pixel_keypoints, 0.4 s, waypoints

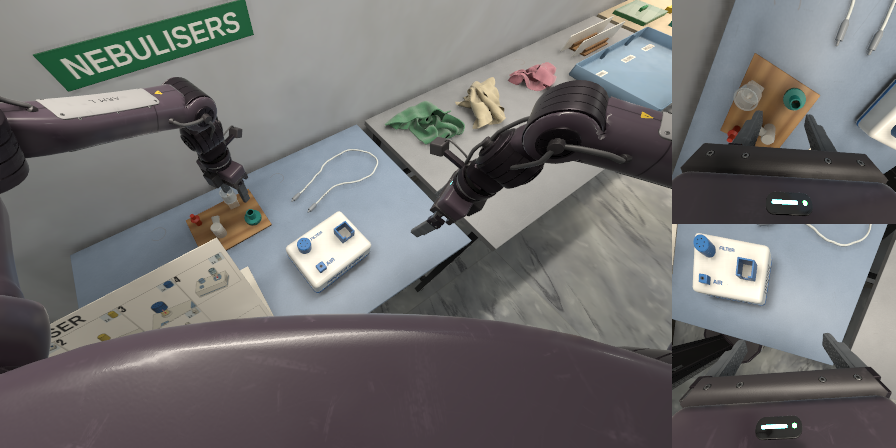R 207 -27 567, -22 32 92, 59 -71 39, 110. L -283 -88 729, 0 50 87, 88 41 -24, 60. Base. Camera 1525, 0 -48 -88

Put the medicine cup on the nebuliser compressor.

R630443500 L366392535396445531374428532 B500500500
